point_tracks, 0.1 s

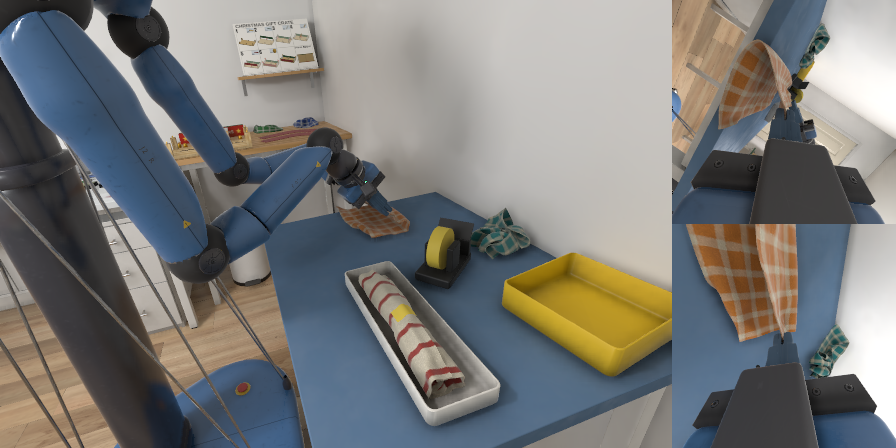R 116 -37 818, 62 54 57, 63 -77 5, 2. L 49 -122 1017, 53 56 -64, 33 -83 -45, 2. Base. Camera 397, -10 -90 -42
0: (353.8, 176.9, 0.749)
1: (380.3, 211.1, 0.817)
2: (385.9, 204.1, 0.818)
10: (330.5, 164.3, 1.093)
11: (352.8, 178.9, 1.012)
12: (350.2, 185.4, 1.022)
base: (0.000, 0.000, 0.000)

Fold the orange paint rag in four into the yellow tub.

0: (349.5, 182.4, 0.751)
1: (377.6, 214.4, 0.819)
2: (382.7, 207.8, 0.820)
10: (328.0, 167.4, 1.095)
11: (349.8, 182.2, 1.013)
12: (347.9, 188.1, 1.023)
